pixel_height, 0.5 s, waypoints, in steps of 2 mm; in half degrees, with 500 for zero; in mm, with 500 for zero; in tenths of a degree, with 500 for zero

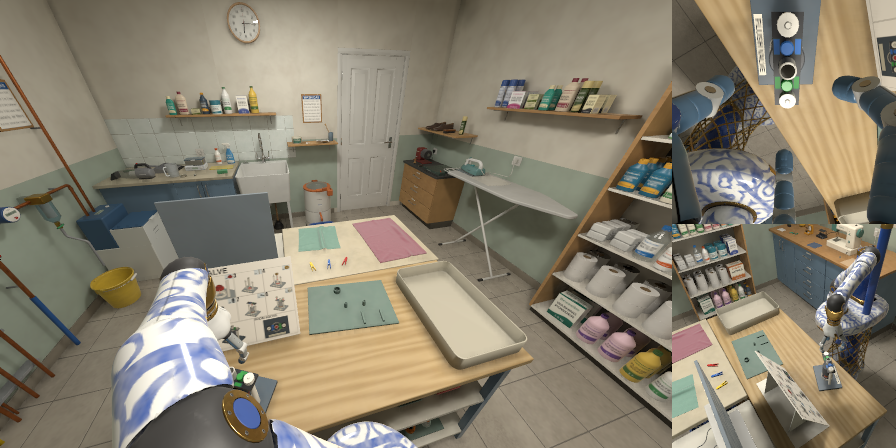R -276 543 307, -1 100 1, 67 0 75, 89, tips 0 -53 147, 44 26 147, -45 26 147. Base. Camera 1624, 0 51 86, 100 0 0

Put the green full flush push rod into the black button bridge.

R215349548500500500553t500473500i526515499m475515499 B500500500
